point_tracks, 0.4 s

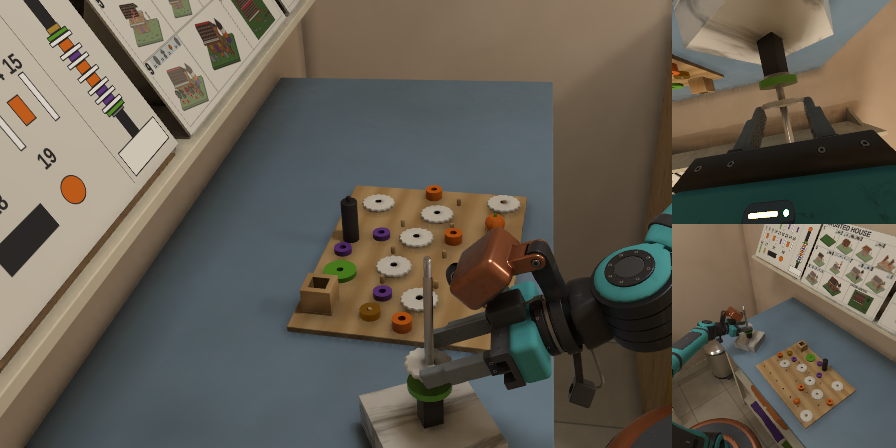R 107 144 919, -87 32 37, -16 52 -84, 53. Camera 1564, -7 -85 -52
0: (541.0, 325.7, 0.874)
1: (436.3, 334.7, 0.949)
2: (431.9, 378.9, 0.888)

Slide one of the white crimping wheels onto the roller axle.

0: (539.4, 339.4, 0.884)
1: (436.0, 348.1, 0.958)
2: (431.7, 391.4, 0.899)
